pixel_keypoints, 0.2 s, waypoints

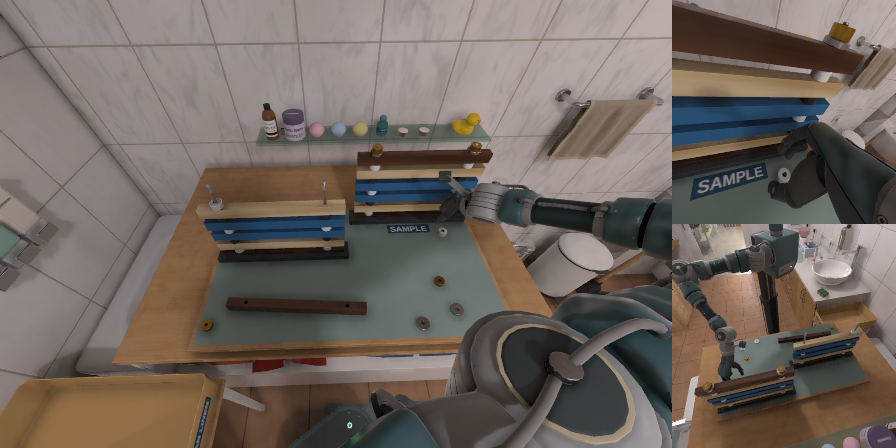R 312 -28 746, -27 46 85, 58 -63 52, 40, tips 15 19 125, 24 74 126, 7 74 125, -10 41 66, -22 39 60. Base. Head -32 50. Camera 1519, 0 -65 -76

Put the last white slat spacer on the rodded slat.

R638463544606501545613486536r500500498l500500500 B500499500 E502500
